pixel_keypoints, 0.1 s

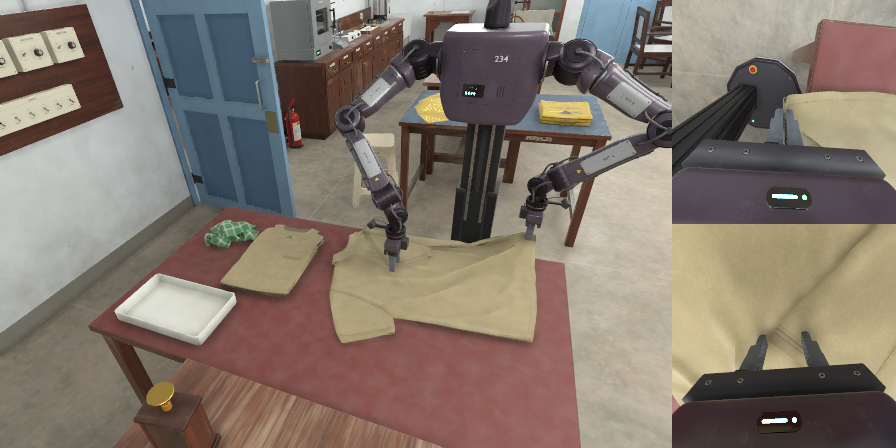R 209 141 1423, 6 84 53, 38 -51 77, 49. L 690 43 1431, 7 83 55, -38 53 -75, 2. Base. Camera 932, -7 -83 -55

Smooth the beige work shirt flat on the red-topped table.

R558516503555564506560550500 L697474500690518503690515497 B500500500
